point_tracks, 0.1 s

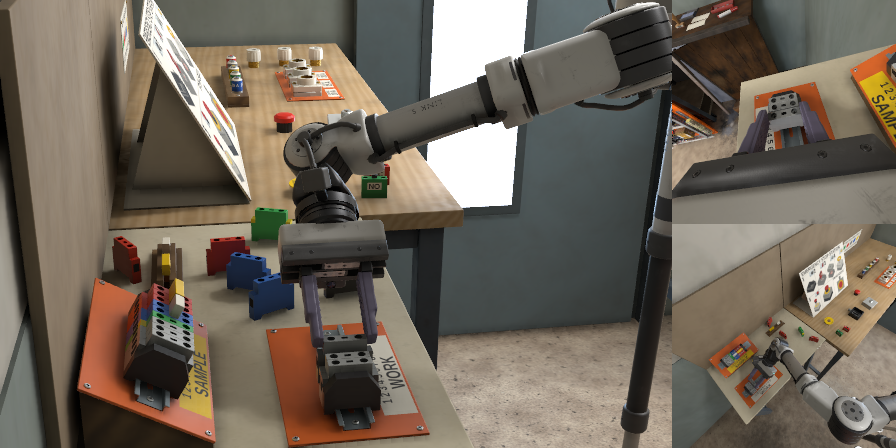R 8 108 988, 12 82 -56, -99 5 -14, 43. Base. Camera 539, 1 -93 -38
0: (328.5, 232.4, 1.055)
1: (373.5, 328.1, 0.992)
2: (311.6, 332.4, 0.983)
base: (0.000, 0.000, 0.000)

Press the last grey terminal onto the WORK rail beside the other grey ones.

0: (329.4, 238.2, 1.051)
1: (369.1, 335.1, 0.988)
2: (317.8, 338.6, 0.980)
